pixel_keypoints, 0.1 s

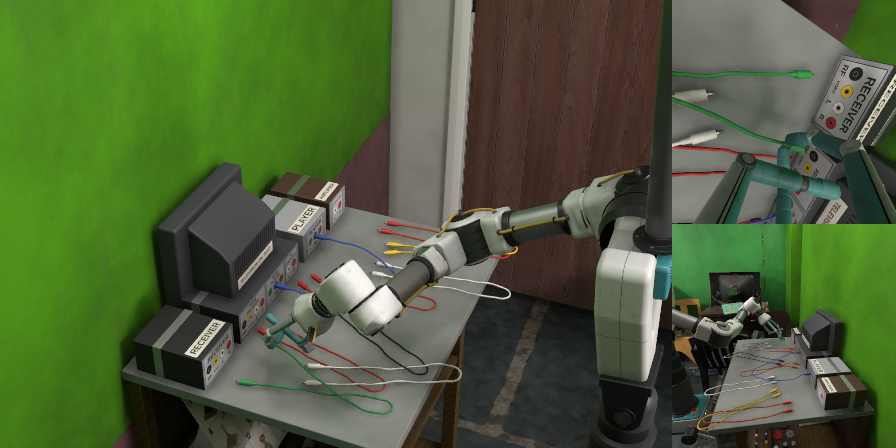R -121 245 2131, -48 45 75, -64 -76 5, 34, tips 0 53 154, 8 4 200, -8 4 200. Base. Camera 1454, -1 -83 -56

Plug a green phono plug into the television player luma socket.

R476610524455658521442638520i488499496m512498496 B500500500
